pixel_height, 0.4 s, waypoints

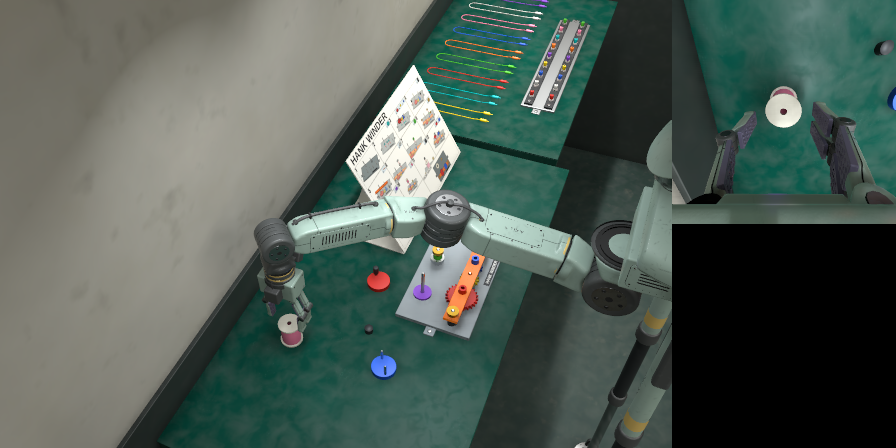R -184 1267 926, 0 100 0, 91 0 -42, 70. Base. Camera 1361, -4 73 69, 100 6 0

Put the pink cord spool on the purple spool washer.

R288320068500500500500 B500500500
